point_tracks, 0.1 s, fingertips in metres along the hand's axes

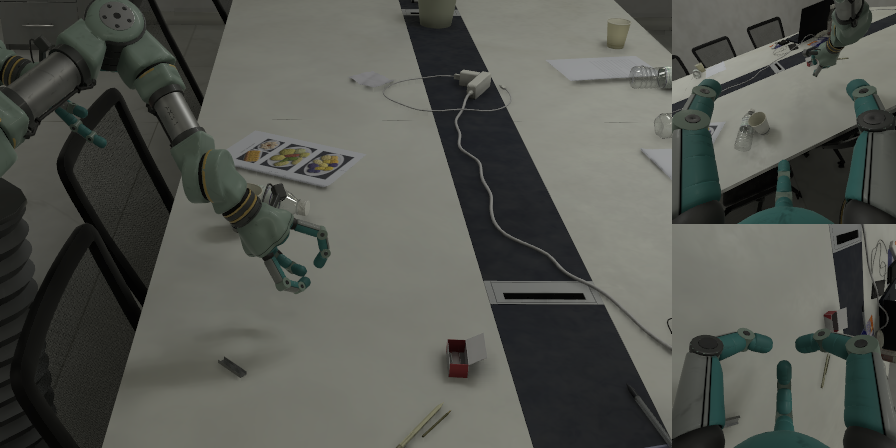R -40 82 1514, 64 65 41, 52 2 -85, 29, tips 0 -22 133, 19 11 132, -19 11 133. L -416 -206 1660, 92 38 -9, -18 21 -96, 142, tips 0 82 147, 71 -41 147, -71 -41 147. Camera 890, 2 -88 -47
0: (260.2, 225.5, 1.465)
1: (302.9, 272.9, 1.534)
2: (317.9, 274.9, 1.493)
3 thumb: (0.000, -0.022, 0.133)
4 index: (0.019, 0.011, 0.132)
5 middle: (-0.019, 0.011, 0.133)
10: (39.4, 81.7, 1.671)
11: (79.4, 110.8, 1.582)
12: (118.5, 102.4, 1.738)
13 thumb: (0.000, 0.082, 0.147)
14 index: (0.071, -0.041, 0.147)
15 middle: (-0.071, -0.041, 0.147)

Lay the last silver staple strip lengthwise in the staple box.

0: (221.0, 229.6, 1.462)
1: (264.8, 282.3, 1.521)
2: (271.6, 288.9, 1.476)
3 thumb: (0.000, -0.023, 0.133)
10: (39.3, 81.7, 1.671)
11: (79.3, 110.9, 1.582)
12: (118.4, 102.4, 1.738)
